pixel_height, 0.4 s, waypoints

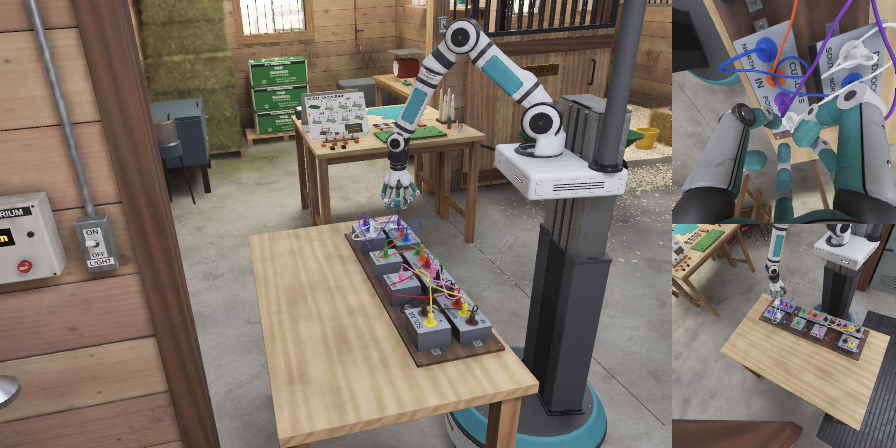R 195 747 1741, 0 100 0, -52 0 85, 37, tips 0 -18 142, 26 -8 108, 18 25 147, -18 25 147, -26 -8 108. Base. Camera 891, -2 42 91, 100 5 0

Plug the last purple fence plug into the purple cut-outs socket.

R397206141500500500505t500491502i500500500m500500500r500500500l500500500 B500500500
